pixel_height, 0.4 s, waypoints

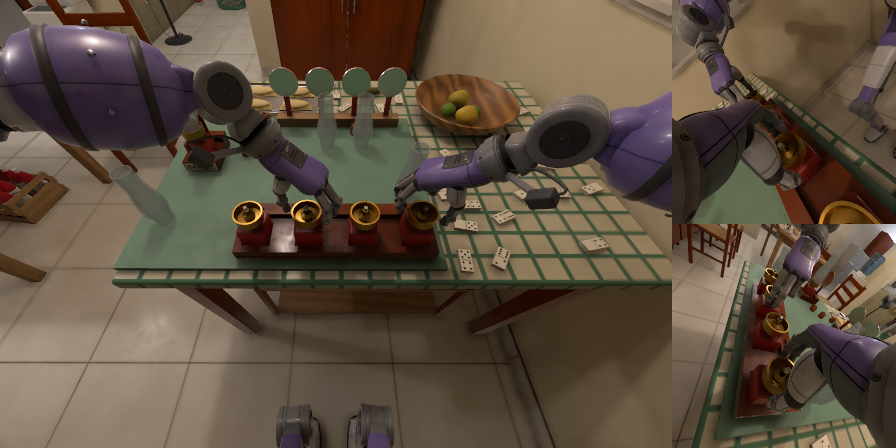R 164 367 277, 0 100 -1, -90 0 43, 65, tips 15 7 124, 24 87 125, 6 87 126, -10 40 66. L -55 366 280, -1 100 0, -97 -1 25, 65, tips 15 -7 124, 24 -87 126, 7 -87 126, -10 -40 66. Base. Head 0 56. Camera 485, 0 82 57, 100 0 0

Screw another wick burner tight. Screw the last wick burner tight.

R422212119500432501499t500500500i500500500m500500500r500500500 L305210119500433500499t500500500i500500500m500500500r500500499 B500500500 E500499
